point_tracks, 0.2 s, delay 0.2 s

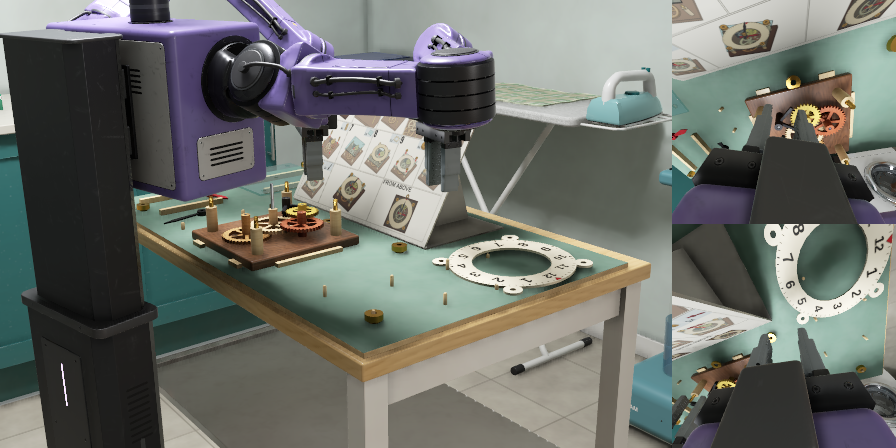R 175 -71 1430, 3 95 30, 39 26 -88, 39. L -42 -98 1594, 3 95 30, 17 29 -94, 34. Base. Camera 501, -2 -95 -30
0: (441.7, 107.7, 1.394)
1: (432.3, 176.0, 1.455)
2: (450.1, 183.7, 1.404)
10: (309.4, 105.2, 1.558)
11: (314.3, 173.3, 1.569)
12: (310.1, 166.5, 1.619)
base: (0.000, 0.000, 0.000)

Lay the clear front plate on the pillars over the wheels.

0: (386.0, 109.7, 1.488)
1: (374.9, 174.1, 1.548)
2: (398.9, 180.7, 1.499)
10: (287.2, 99.8, 1.662)
11: (296.8, 163.1, 1.677)
12: (283.8, 158.1, 1.721)
